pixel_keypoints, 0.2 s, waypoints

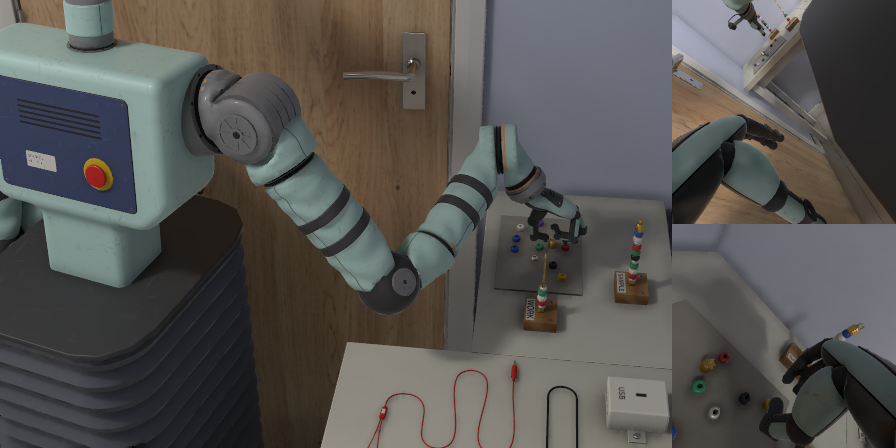R 354 32 1754, 4 82 57, 98 8 -18, 11, tips 15 23 90, 15 56 91, 6 36 62. L -286 -62 1897, 4 82 57, -100 3 2, 81, tips 13 10 103, 18 -89 104, 3 -90 105. Base. Camera 1102, -4 -82 -57

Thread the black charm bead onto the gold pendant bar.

R723444509707535509726538509t500500501m500500500 L327357500307447500364444500t500500500 B500500500
